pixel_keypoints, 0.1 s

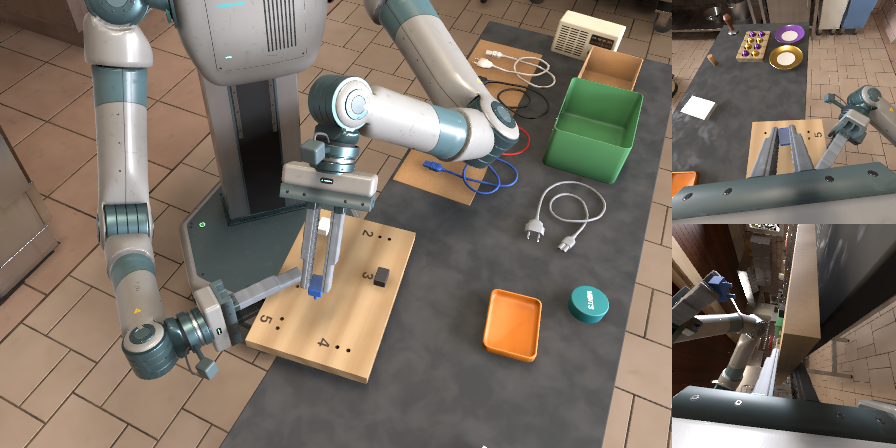R -70 97 999, 86 -39 33, 1 65 76, 20. L -28 83 850, -13 97 22, -97 -17 15, 19. Camera 853, 0 -66 -75

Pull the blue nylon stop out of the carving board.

R397640521459589526460599511 L523461503509580500523582505
